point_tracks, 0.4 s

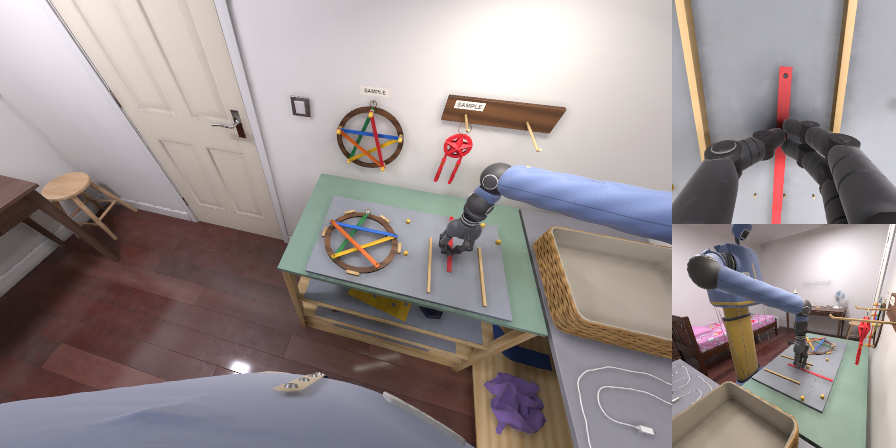R 451 102 991, 1 63 78, -95 -23 20, 0, tips 0 -10 176, 15 8 177, -15 7 178. Base. Camera 886, -1 -62 -78
0: (461.6, 230.4, 0.898)
1: (452.7, 249.7, 0.989)
2: (447.4, 248.4, 0.993)
3: (0.000, -0.010, 0.176)
4: (0.015, 0.008, 0.177)
5: (-0.015, 0.007, 0.178)
base: (0.000, 0.000, 0.000)

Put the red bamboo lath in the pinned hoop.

0: (453.0, 223.2, 0.868)
1: (444.4, 243.5, 0.959)
2: (439.0, 242.4, 0.963)
3: (0.000, 0.003, 0.170)
4: (0.015, -0.001, 0.173)
5: (-0.015, -0.004, 0.173)
